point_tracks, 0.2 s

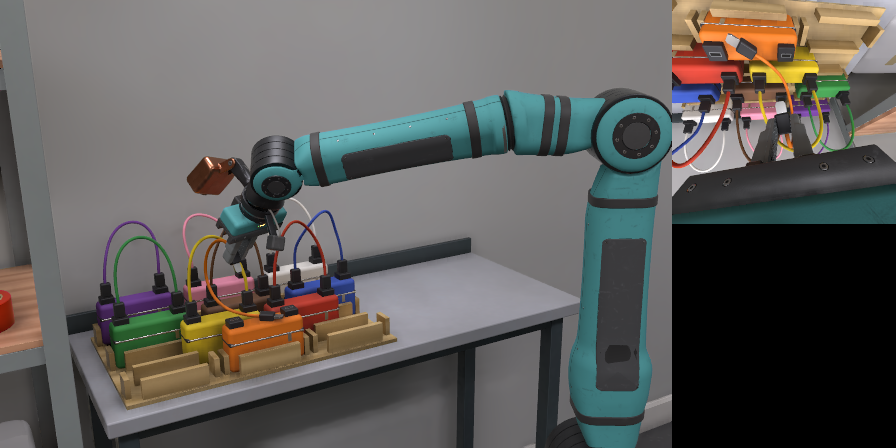R -182 53 1384, -39 64 66, -73 23 -65, 19. Base. Camera 645, -3 -96 -27
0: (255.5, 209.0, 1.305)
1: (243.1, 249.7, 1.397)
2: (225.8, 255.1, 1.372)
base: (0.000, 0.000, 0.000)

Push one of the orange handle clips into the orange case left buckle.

0: (250.2, 254.8, 1.282)
1: (236.6, 279.3, 1.386)
2: (226.4, 281.6, 1.376)
